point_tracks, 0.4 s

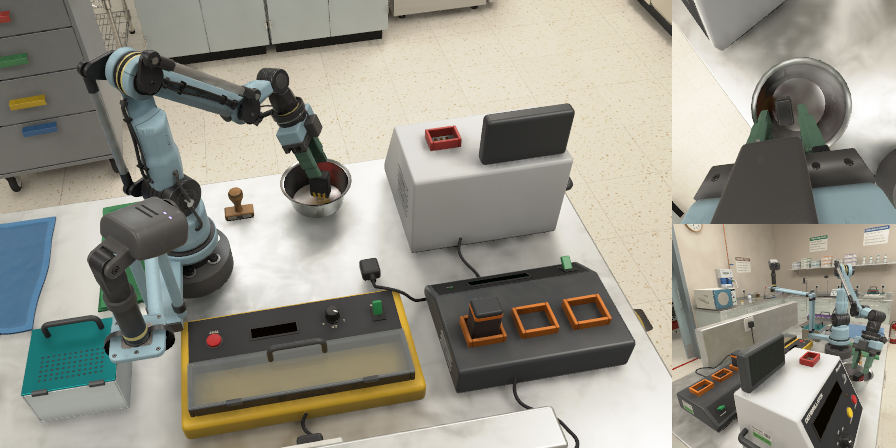R -41 -125 1457, 37 70 61, -23 71 -67, 39. Camera 1046, -5 -69 -72
0: (291.9, 118.4, 1.384)
1: (318.8, 154.6, 1.476)
2: (311.7, 172.8, 1.437)

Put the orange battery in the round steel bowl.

0: (297.3, 98.1, 1.297)
1: (323.9, 134.4, 1.401)
2: (314.5, 161.9, 1.341)
